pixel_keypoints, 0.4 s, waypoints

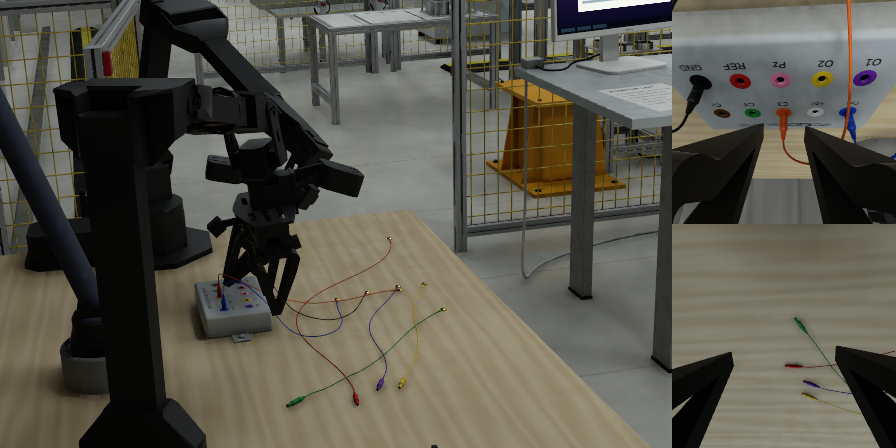R -69 78 1244, 11 95 28, -20 -26 95, 66. L -149 69 1546, -58 80 16, 13 28 -95, 26. Camera 1407, -4 -95 -31

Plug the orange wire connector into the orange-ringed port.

R423450501443622501432587501 L451408491404525484401505496
